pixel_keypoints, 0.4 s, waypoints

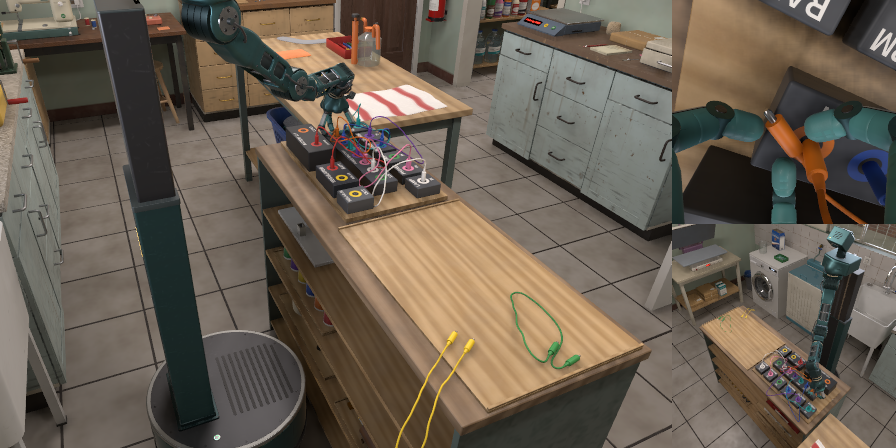R -6 -315 1922, -2 84 54, 31 52 -79, 34, tips 0 -25 137, 22 13 136, -22 13 136. Base. Camera 1717, 1 -84 -54

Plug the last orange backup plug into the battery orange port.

R498316500495362498499369502t500506500i496498500m504498500 B500500500
